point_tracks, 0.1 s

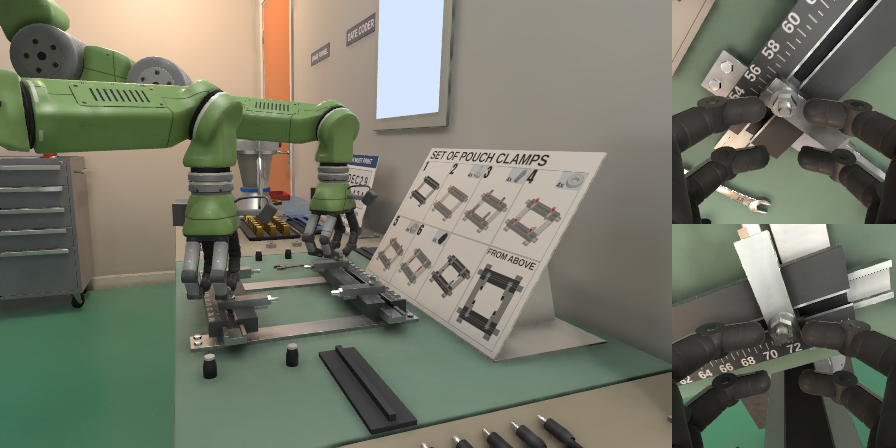R -173 104 643, -1 99 17, 3 17 -98, 21, tips 19 -19 131, 18 19 131, -18 18 130, -18 -18 131. L -6 66 876, -1 98 17, -54 14 -83, 22, tips 18 19 130, 18 -19 131, -18 -18 130, -18 18 131. Base. Camera 273, 1 -98 -18
0: (211.5, 212.6, 0.622)
1: (217.9, 290.7, 0.663)
2: (211.3, 300.3, 0.622)
3: (0.019, -0.019, 0.131)
4: (0.018, 0.019, 0.131)
5: (-0.018, 0.018, 0.130)
6: (-0.018, -0.018, 0.131)
10: (332.4, 195.4, 0.855)
11: (325.9, 258.7, 0.858)
12: (337.4, 254.4, 0.893)
13: (0.018, 0.019, 0.130)
14: (0.018, -0.019, 0.131)
15: (-0.018, -0.018, 0.130)
16: (-0.018, 0.018, 0.131)
base: (0.000, 0.000, 0.000)

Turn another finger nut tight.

0: (211.5, 212.6, 0.622)
1: (217.6, 290.7, 0.663)
2: (211.6, 300.3, 0.622)
4: (0.018, 0.019, 0.130)
6: (-0.018, -0.019, 0.131)
10: (332.4, 195.4, 0.855)
11: (326.1, 258.7, 0.858)
12: (337.2, 254.4, 0.893)
16: (-0.018, 0.018, 0.130)
